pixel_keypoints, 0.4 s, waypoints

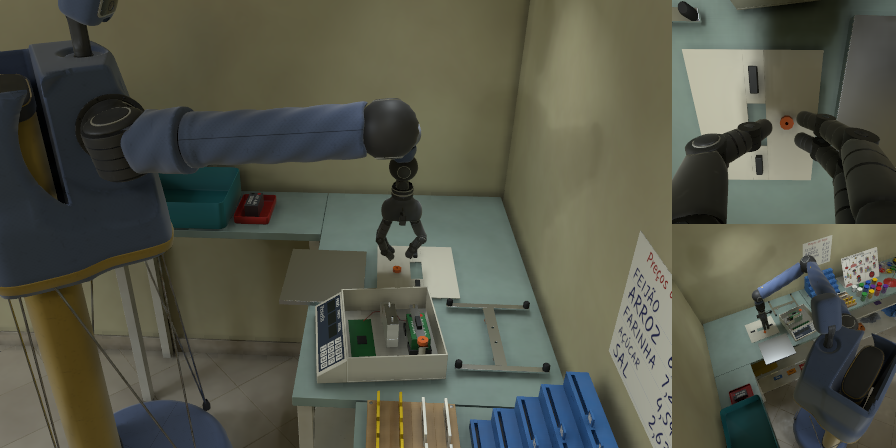R 183 78 1808, 1 87 49, -99 -5 11, 29, tips 0 -27 177, 15 25 178, -15 25 178. Base. Camera 1048, -1 -87 -49

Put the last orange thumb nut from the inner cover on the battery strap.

R563489513568543515555543512t500500500i500500500m500499500 B500500500
